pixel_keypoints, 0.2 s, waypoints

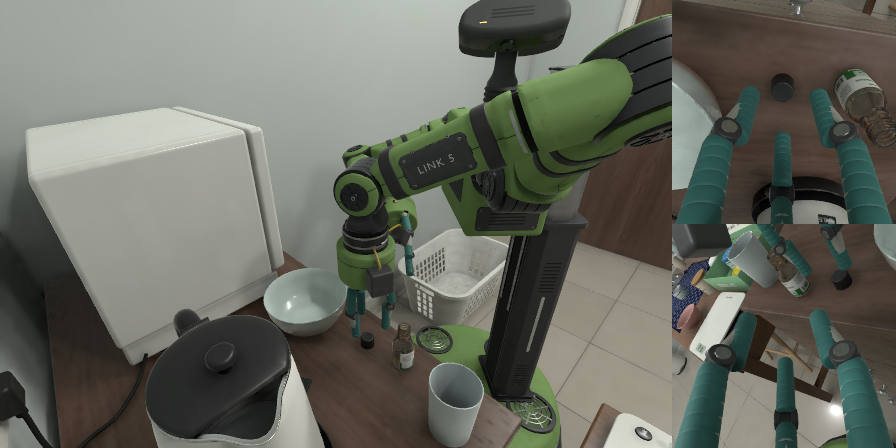R 119 69 615, -5 73 -68, -98 9 17, 47. L 51 153 539, 6 88 48, 97 6 -24, 44. Camera 1272, -6 -88 -48

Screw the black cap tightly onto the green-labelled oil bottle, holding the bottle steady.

R559486501582553501545557500 L529559513548652513513645510
